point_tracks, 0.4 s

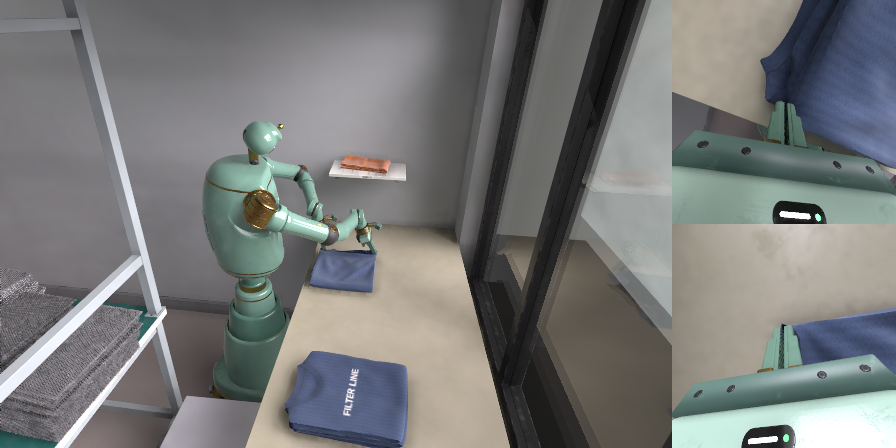R 187 131 1964, 44 78 44, -10 53 -84, 3. L -62 114 1995, 19 88 44, 8 43 -90, 3. Base. Camera 1877, 1 -88 -47
0: (363.0, 230.7, 1.911)
1: (373.0, 248.2, 1.974)
2: (372.9, 250.9, 1.954)
10: (317.5, 224.7, 1.942)
11: (322.7, 246.8, 1.985)
12: (322.5, 244.6, 2.005)
base: (0.000, 0.000, 0.000)

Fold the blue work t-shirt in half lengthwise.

0: (363.2, 230.5, 1.915)
1: (373.2, 247.0, 1.984)
2: (373.0, 251.6, 1.952)
10: (317.5, 224.4, 1.947)
11: (322.8, 247.0, 1.985)
12: (322.4, 243.8, 2.014)
